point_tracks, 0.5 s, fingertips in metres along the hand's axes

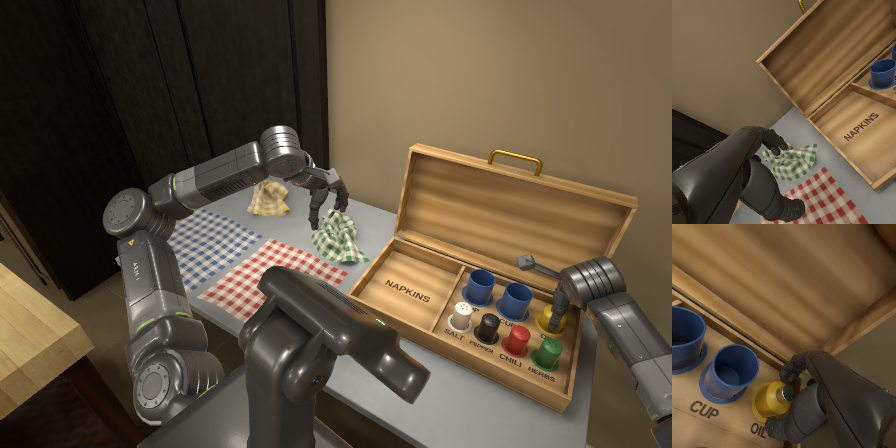R 471 188 810, 3 79 62, 59 -51 62, 59, tips 15 10 125, 23 83 125, 7 84 125, -10 41 66, -21 39 59. L -18 -20 855, 1 79 62, -62 49 -61, 72, tips 15 -3 124, 24 -90 125, 7 -90 125, -10 -41 66, -22 -40 59. Base. Camera 724, -1 -79 -62
0: (576.6, 271.6, 0.736)
1: (551.9, 324.1, 0.786)
2: (560.4, 299.6, 0.835)
3 thumb: (0.015, 0.010, 0.125)
4 index: (0.023, 0.083, 0.125)
5 middle: (0.007, 0.084, 0.125)
6 ring: (-0.010, 0.041, 0.066)
7 little: (-0.021, 0.039, 0.059)
10: (325.5, 167.1, 0.781)
11: (313.5, 224.0, 0.827)
12: (339.3, 204.6, 0.883)
13 thumb: (0.015, -0.003, 0.124)
14 index: (0.024, -0.090, 0.125)
15 middle: (0.007, -0.090, 0.125)
16 ring: (-0.010, -0.041, 0.066)
17 little: (-0.022, -0.040, 0.059)
base: (0.000, 0.000, 0.000)

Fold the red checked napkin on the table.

0: (592.7, 246.0, 0.678)
1: (565.0, 304.5, 0.728)
2: (573.3, 279.4, 0.777)
3 thumb: (0.015, 0.009, 0.125)
5 middle: (0.006, 0.084, 0.125)
7 little: (-0.021, 0.040, 0.059)
10: (325.4, 167.1, 0.781)
11: (313.4, 224.0, 0.827)
12: (339.2, 204.6, 0.883)
17 little: (-0.021, -0.040, 0.059)
